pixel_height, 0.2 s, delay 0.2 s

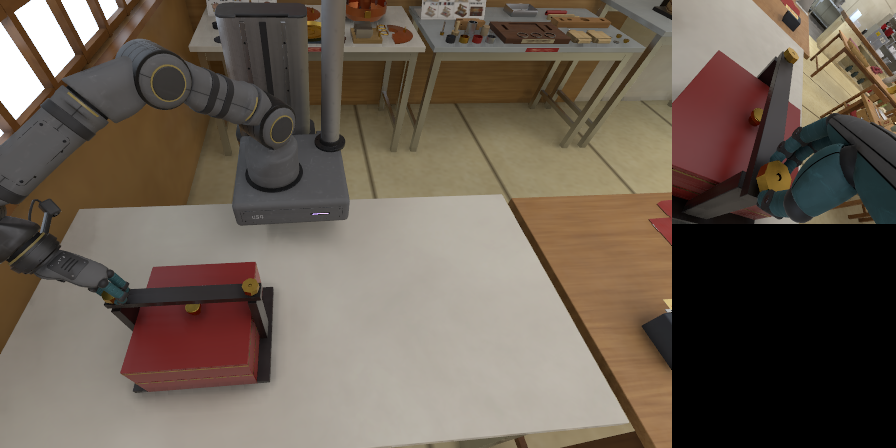R -371 540 278, 0 100 0, 96 0 -27, 23, tips 12 21 104, 20 57 105, 5 57 105. Base. Camera 754, 3 77 64, 100 -4 0

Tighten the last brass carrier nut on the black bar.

R110293215500617499484t503518495i499493498m500494498 B500500500
